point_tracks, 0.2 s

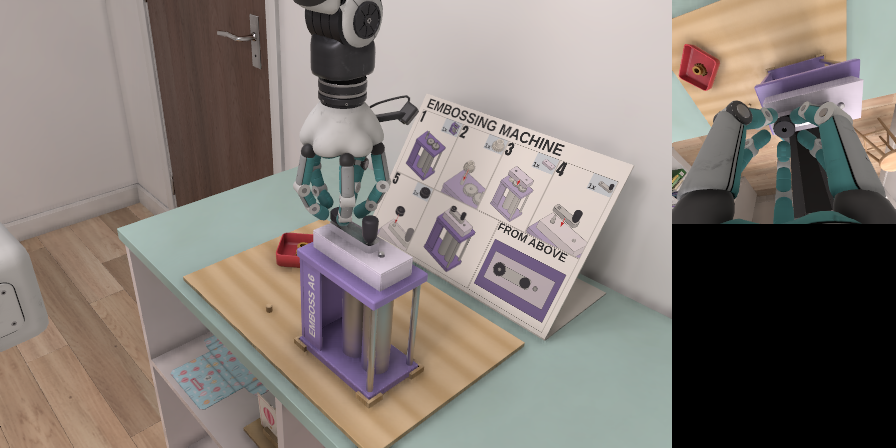R 6 -24 815, -1 86 52, -47 45 -76, 35, tips 0 -26 146, 25 -8 146, 15 21 146, -15 20 146, -24 -8 146. Base. Camera 653, 1 -86 -52
0: (341.0, 121.7, 0.752)
1: (348.8, 196.5, 0.836)
2: (329.7, 214.0, 0.794)
3: (0.000, -0.026, 0.146)
4: (0.025, -0.008, 0.146)
5: (0.015, 0.021, 0.146)
6: (-0.015, 0.020, 0.146)
7: (-0.024, -0.008, 0.146)
base: (0.000, 0.000, 0.000)

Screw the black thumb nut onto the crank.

0: (341.2, 119.5, 0.750)
1: (343.1, 193.7, 0.836)
2: (336.0, 213.4, 0.789)
3: (0.000, -0.027, 0.147)
4: (0.025, -0.009, 0.147)
5: (0.015, 0.021, 0.147)
7: (-0.025, -0.008, 0.147)
